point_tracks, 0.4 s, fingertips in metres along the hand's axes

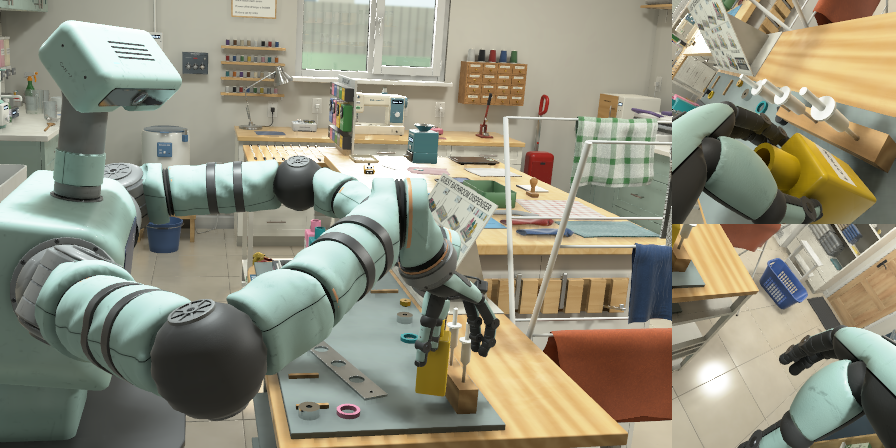R 136 150 917, -4 97 24, 87 -8 49, 74, tips 12 -4 105, 20 83 105, 5 82 105. L 165 188 1291, -5 97 24, -19 23 -95, 45, tips 13 -10 105, 20 -68 105, 5 -68 105. Base. Camera 631, 5 -97 -24
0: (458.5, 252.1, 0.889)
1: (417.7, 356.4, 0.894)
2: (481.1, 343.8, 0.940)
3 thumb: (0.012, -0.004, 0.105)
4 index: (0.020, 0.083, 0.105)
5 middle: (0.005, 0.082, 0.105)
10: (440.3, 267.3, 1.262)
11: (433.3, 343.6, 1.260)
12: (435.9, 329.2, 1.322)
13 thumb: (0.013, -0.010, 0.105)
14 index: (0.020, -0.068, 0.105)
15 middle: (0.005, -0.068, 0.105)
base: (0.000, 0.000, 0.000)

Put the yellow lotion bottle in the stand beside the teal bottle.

0: (458.6, 252.2, 0.889)
1: (417.9, 356.4, 0.894)
2: (481.1, 343.9, 0.940)
4 index: (0.020, 0.082, 0.105)
10: (443.8, 220.8, 1.243)
11: (436.8, 296.8, 1.249)
12: (438.7, 287.1, 1.296)
13 thumb: (0.014, -0.030, 0.101)
14 index: (0.019, -0.057, 0.104)
15 middle: (0.005, -0.058, 0.103)
